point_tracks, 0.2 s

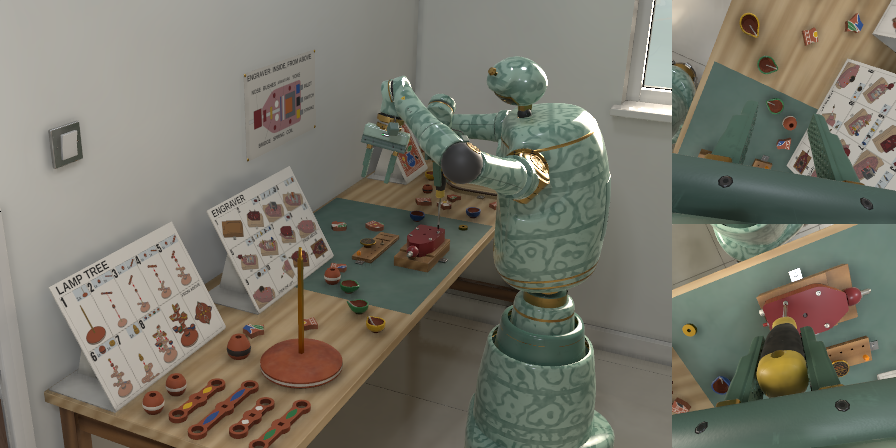R 307 -128 2552, 5 94 34, -55 31 -77, 31. L 100 -122 2178, -24 94 23, -95 -28 12, 48. Base. Camera 1079, 1 -93 -38
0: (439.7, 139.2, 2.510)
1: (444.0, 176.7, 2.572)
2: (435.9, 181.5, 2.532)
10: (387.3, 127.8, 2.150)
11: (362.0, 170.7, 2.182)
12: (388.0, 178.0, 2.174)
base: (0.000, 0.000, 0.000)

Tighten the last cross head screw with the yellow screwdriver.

0: (439.8, 139.5, 2.511)
1: (441.7, 178.4, 2.560)
2: (438.5, 180.3, 2.544)
10: (387.4, 127.7, 2.150)
11: (362.1, 170.6, 2.182)
12: (388.1, 177.9, 2.174)
